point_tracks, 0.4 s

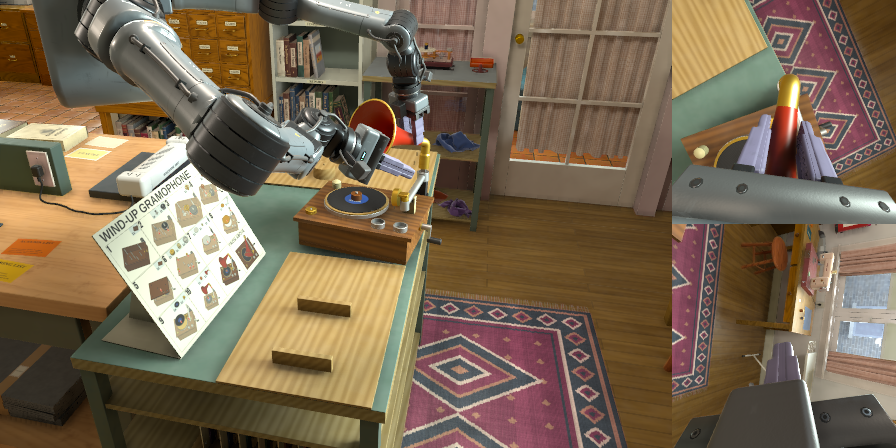R 133 -101 1113, 85 29 44, 42 -87 -25, 0. L 200 -227 1518, 18 77 61, 63 38 -68, 32. Base. Camera 798, -1 -87 -49
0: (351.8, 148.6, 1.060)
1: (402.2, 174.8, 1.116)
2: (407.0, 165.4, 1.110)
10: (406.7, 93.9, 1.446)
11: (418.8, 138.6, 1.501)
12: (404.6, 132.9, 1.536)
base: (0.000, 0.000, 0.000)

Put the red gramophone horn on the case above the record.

0: (352.0, 148.7, 1.060)
1: (402.3, 174.8, 1.115)
2: (407.1, 165.5, 1.110)
10: (406.9, 98.7, 1.452)
11: (414.4, 141.3, 1.517)
12: (408.9, 139.1, 1.531)
